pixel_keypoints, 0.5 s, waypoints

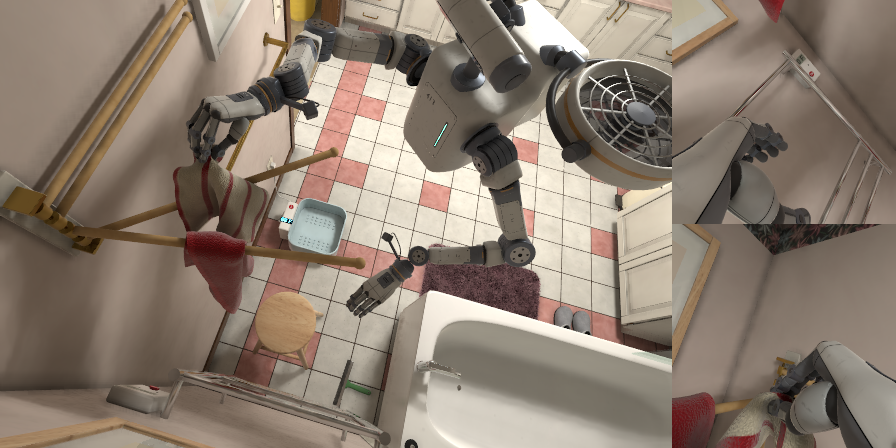R -238 -127 685, -53 82 21, -54 -13 -83, 3, tips 18 38 125, 23 56 127, 5 55 127, -12 54 119, -27 49 109. L 72 229 1119, -43 64 64, 68 -23 69, 70, tips 15 -4 124, 21 -89 126, 4 -89 125, -13 -90 122, -28 -91 109. Camera 2281, 8 -39 -92

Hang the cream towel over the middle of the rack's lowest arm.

R411335501382421497375418504t503541477i495471486m499486493r500500500l499500500 L543579500533603503512621497t500500500i500500499m500501500r500500500l499500500
